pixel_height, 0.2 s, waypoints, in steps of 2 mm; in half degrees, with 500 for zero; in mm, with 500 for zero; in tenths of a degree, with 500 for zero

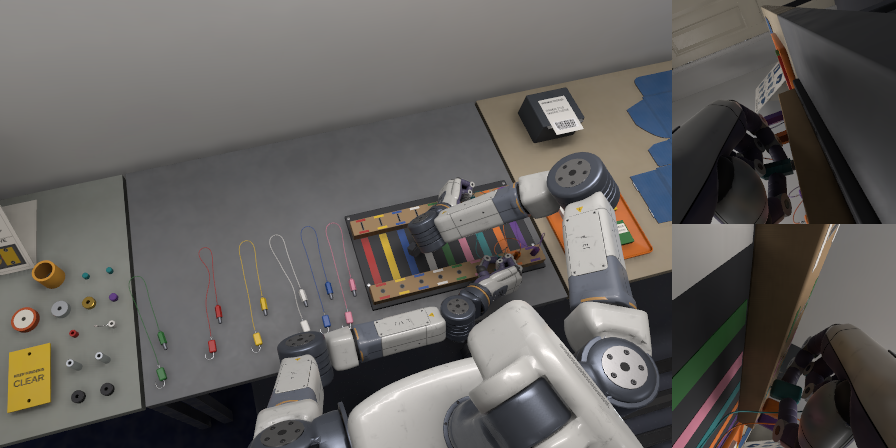R 347 1088 618, 90 39 19, -25 10 96, 2, tips 13 36 105, 18 60 108, 7 45 63, -10 43 56, -22 42 51. L 379 1088 468, 12 33 94, -99 7 10, 0, tips 11 -38 104, 19 -58 108, 7 -45 63, -10 -43 56, -22 -42 51. Base. Camera 1936, 0 89 45, 100 0 0

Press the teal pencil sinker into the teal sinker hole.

R475203418497499499499t508524485i506476482m500499500r500500501l500500500 L494258416499500503501t510478485i505524482m500500500r500501501l500500500 B500500500
